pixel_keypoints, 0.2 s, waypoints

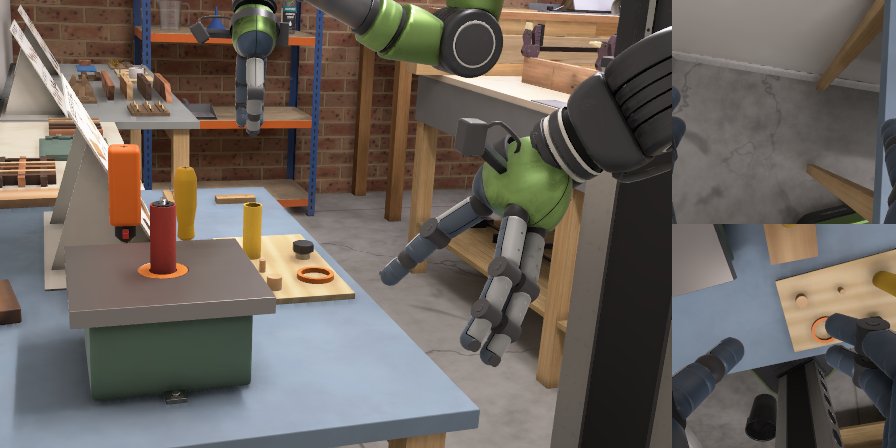R -116 -143 1171, -6 96 27, -16 -28 95, 54, tips 0 -36 146, 12 35 147, -12 35 146. L 80 61 677, -61 80 -1, -38 -28 88, 126, tips 0 75 145, 12 -74 147, -12 -74 147. Base. Camera 466, 5 -96 -28

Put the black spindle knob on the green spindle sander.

R438239555438371558434357551t500500500i500500500m500500500 L690434500558568500648669500
